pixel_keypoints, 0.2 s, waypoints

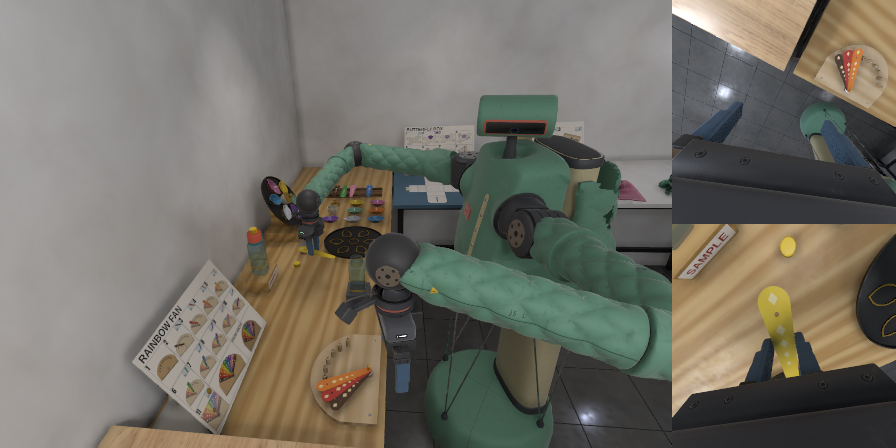R -86 100 1519, 7 87 48, 50 -45 74, 30. L 104 240 706, 7 88 47, -9 -47 88, 110. Base. Camera 934, -7 -88 -47

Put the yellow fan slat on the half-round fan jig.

R473508458474554461479545457 L556620500549659500565742500 B500500501
